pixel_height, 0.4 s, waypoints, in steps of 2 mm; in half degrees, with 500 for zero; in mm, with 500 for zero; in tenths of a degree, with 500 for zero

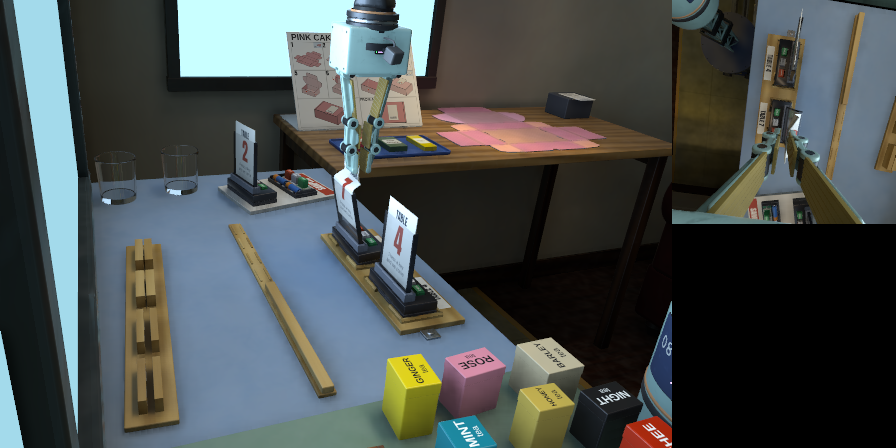R 66 335 1050, -1 100 0, -93 -1 -37, 13. Base. Camera 1402, 3 41 91, 100 -7 0

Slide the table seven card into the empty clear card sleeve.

R376137553500500499557 B500501500
